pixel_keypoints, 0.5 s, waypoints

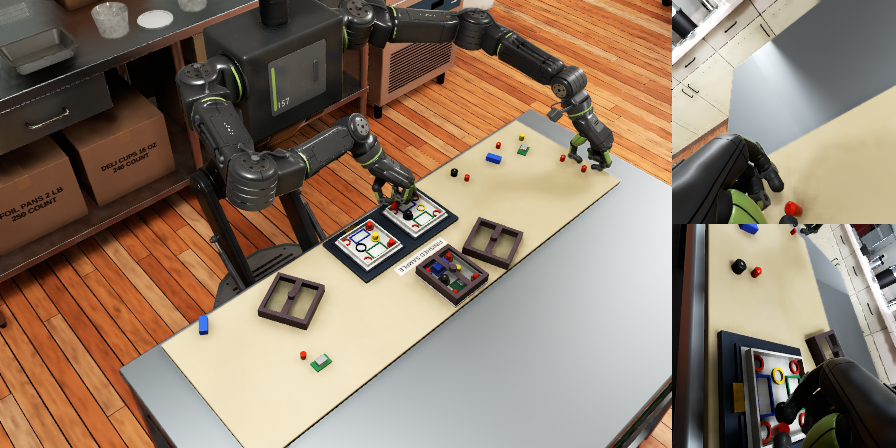R 137 -40 1536, 0 86 51, 100 -1 1, 2, tips 17 34 106, 18 57 108, 6 45 64, -10 43 57, -22 42 52. L 628 -145 1667, 1 70 72, -78 -45 44, 12, tips 18 -28 106, 17 -66 108, 6 -43 74, -10 -40 66, -21 -39 60. Base. Camera 1122, 0 -70 -72

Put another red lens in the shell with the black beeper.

R560415497554479508560479507t500504498i500496498m500500500r500499500l500500500 L759360504742414502750419505t500495500i501510500m500500500l500500500 B500500500
